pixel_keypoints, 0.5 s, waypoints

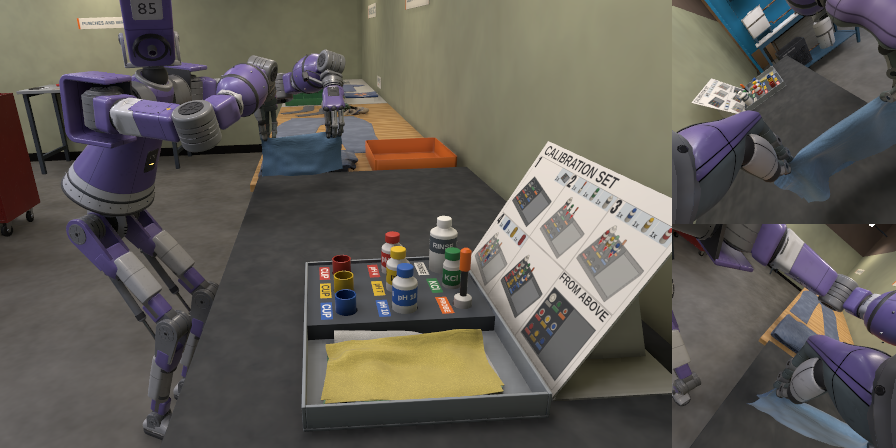R -213 -261 1508, 3 93 36, -7 -35 93, 0, tips 14 44 124, 22 49 125, 7 54 127, -13 47 121. L -16 -273 1524, 3 93 36, -8 -36 93, 0, tips 13 -43 124, 22 -51 126, 4 -53 124, -13 -47 122. Base. Camera 480, -3 -93 -36

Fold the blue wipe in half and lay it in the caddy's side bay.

R427282468430346468430344469t507540475i496476486m498484491r500500500 L496278466497341467498342466t509460475i496528485m501511495r500500500 B500500500
